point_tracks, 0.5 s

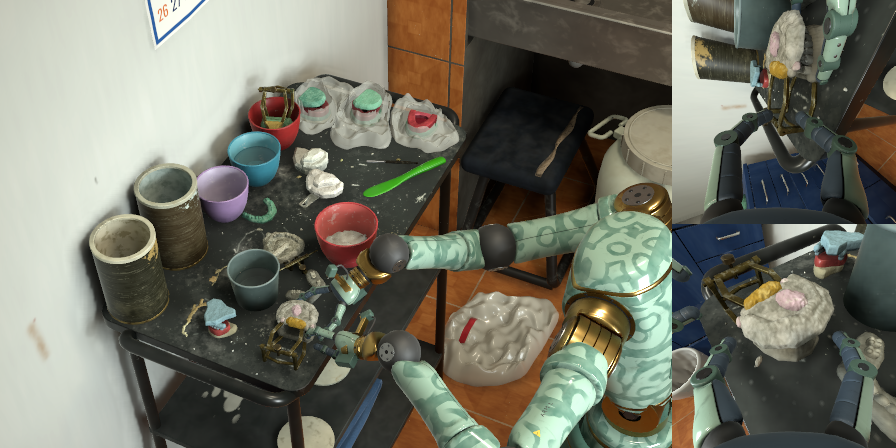R -43 159 1894, -77 63 4, -46 -60 65, 78, tips 0 -44 96, 0 44 97. L -35 191 1819, -76 -3 65, 47 67 58, 17, tips 0 15 96, 0 -14 97. Camera 2316, -4 -71 -71
0: (364.3, 271.9, 1.889)
1: (322.6, 336.1, 1.862)
2: (296.7, 298.1, 1.926)
3: (0.000, -0.044, 0.096)
4: (0.000, 0.044, 0.097)
10: (371.1, 347.8, 1.741)
11: (318.7, 347.4, 1.829)
12: (307.7, 333.4, 1.808)
13: (0.000, 0.015, 0.096)
14: (0.000, -0.014, 0.097)

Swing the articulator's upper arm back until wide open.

0: (354.0, 280.2, 1.891)
1: (308.1, 338.3, 1.873)
2: (290.5, 312.1, 1.917)
3: (0.000, -0.033, 0.098)
4: (0.000, 0.030, 0.098)
10: (356.9, 346.9, 1.763)
11: (305.1, 346.9, 1.851)
12: (294.0, 333.1, 1.828)
